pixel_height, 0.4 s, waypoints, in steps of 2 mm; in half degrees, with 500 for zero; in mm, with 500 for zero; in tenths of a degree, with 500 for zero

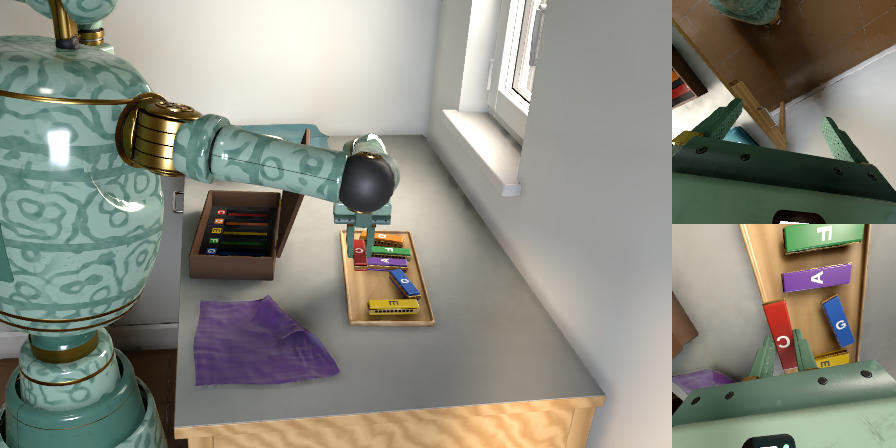R 82 765 1341, 0 100 1, 100 0 4, 26. L -536 584 1709, 0 100 0, -82 0 57, 110. Base. Camera 1617, 2 47 88, 100 -4 0

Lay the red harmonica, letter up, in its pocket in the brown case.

R354169497500468500474 L094093516 B500500500
